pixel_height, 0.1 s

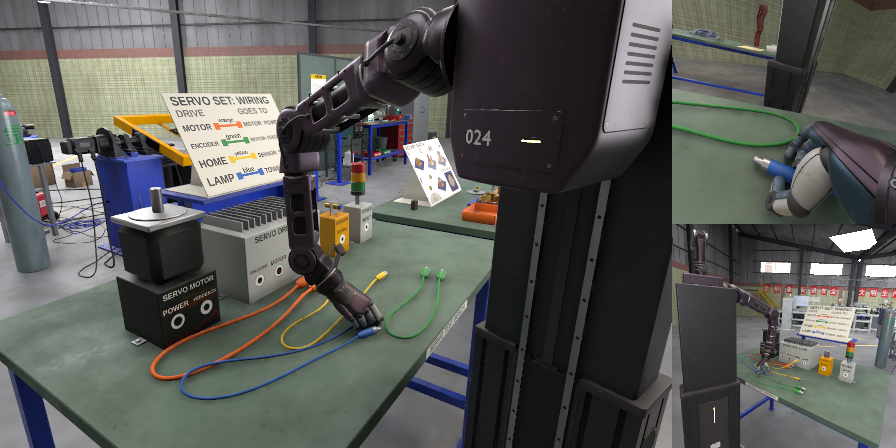R 70 469 806, 37 88 32, 65 0 -76, 14, tips 14 20 90, 14 58 91, 5 37 63, -8 33 55, -18 33 50. Base. Camera 471, 0 29 96, 100 1 0

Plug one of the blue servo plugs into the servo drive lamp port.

R368320001500500500493t500505500i500495500m500500500r500500500l500500500 B500500500
